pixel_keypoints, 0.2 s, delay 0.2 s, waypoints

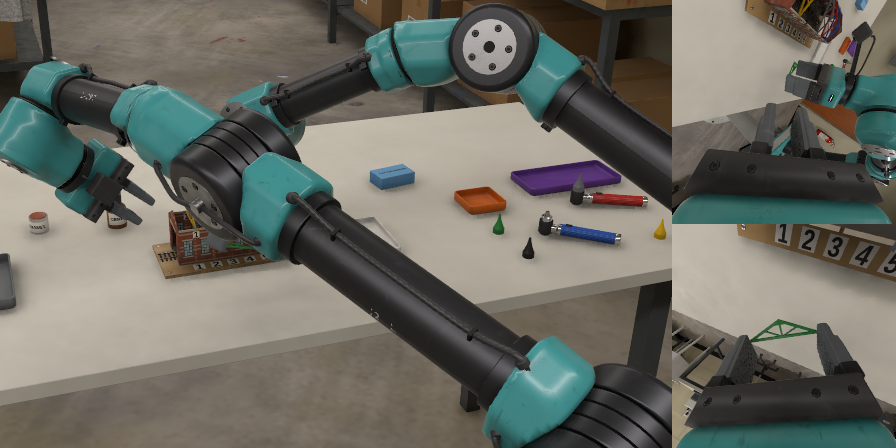R -147 28 1510, -27 94 18, 69 7 72, 75. L -282 -26 1401, 63 44 64, 56 -83 2, 22. Camera 784, 1 -90 -45

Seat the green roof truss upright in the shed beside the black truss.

R433399500393506482405505497 L252412517326453516310489516
